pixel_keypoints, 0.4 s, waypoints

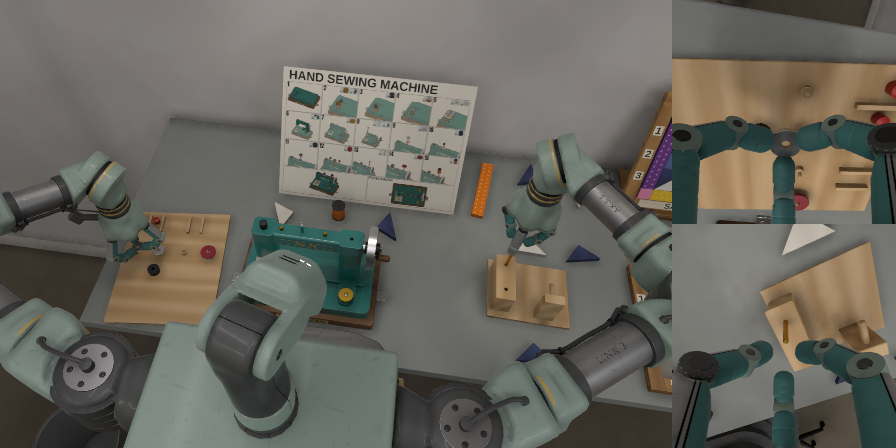R 357 32 1059, -1 56 83, 45 74 -50, 22, tips 0 -19 146, 17 10 146, -16 9 146. L -421 52 1153, -1 56 83, -49 -72 48, 20, tips 0 19 132, 15 -9 131, -15 -9 132. Base. Camera 1047, 1 -56 -83

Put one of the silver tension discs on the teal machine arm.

R699469501t500500500i499500500m501500500 L340448409351498414358510421t500497499i497502498m504502498 B500500500
